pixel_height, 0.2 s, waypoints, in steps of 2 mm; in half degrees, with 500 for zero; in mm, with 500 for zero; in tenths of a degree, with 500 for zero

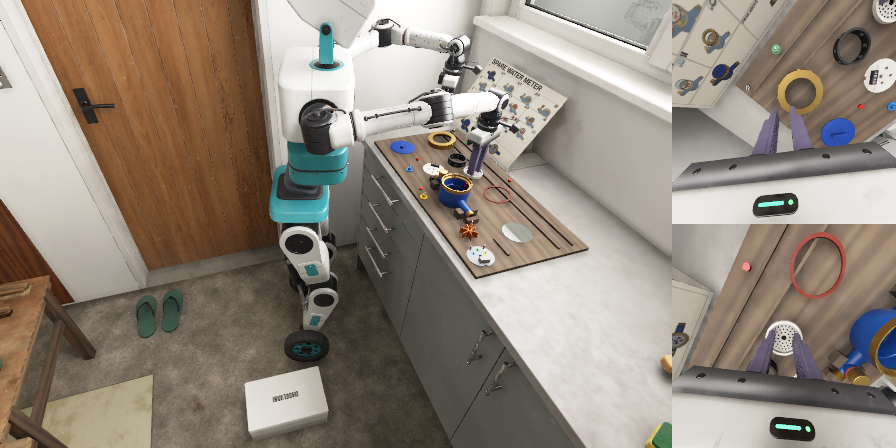R 500 769 1137, 0 100 0, -73 0 -68, 32. L 433 696 1407, 0 100 0, -37 0 -93, 20. Base. Camera 1719, 1 67 74, 100 -2 0

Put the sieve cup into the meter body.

R473164493500499500503 L443114512 B500500500
